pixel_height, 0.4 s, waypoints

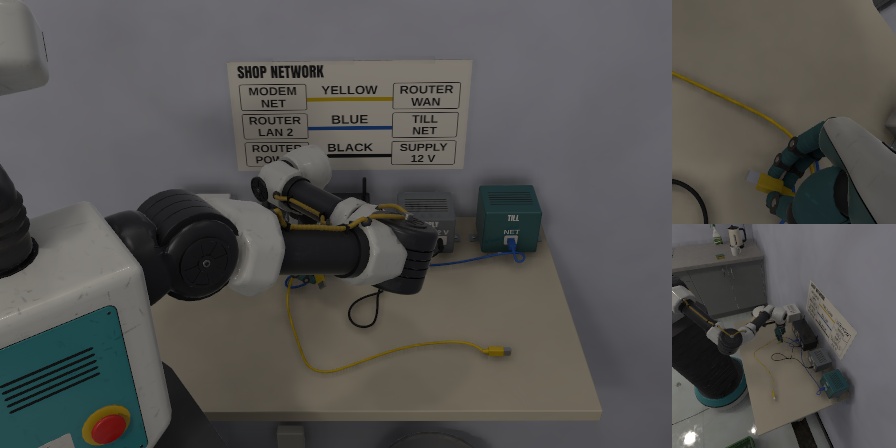R -54 934 1140, 51 85 10, -86 51 -2, 7, tips 15 36 124, 24 59 126, 6 57 125, -10 43 56, -22 42 51. Base. Camera 994, -1 59 81, 100 2 0

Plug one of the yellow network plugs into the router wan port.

R303266062516559506493t502518493i498490497m500492497r500500500l500500500 B500500500
